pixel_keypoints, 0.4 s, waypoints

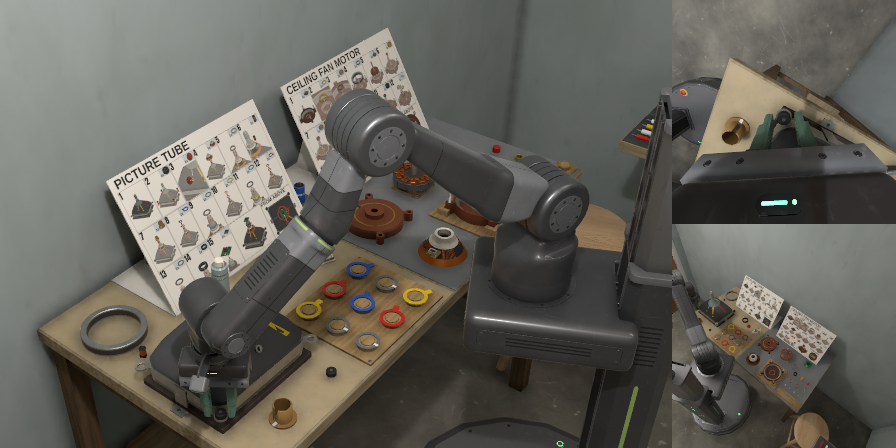R -195 309 1526, 0 81 59, -100 -2 4, 29. Base. Camera 1198, 0 -81 -58

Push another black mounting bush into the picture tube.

R381666487401746486372743488 B500500500
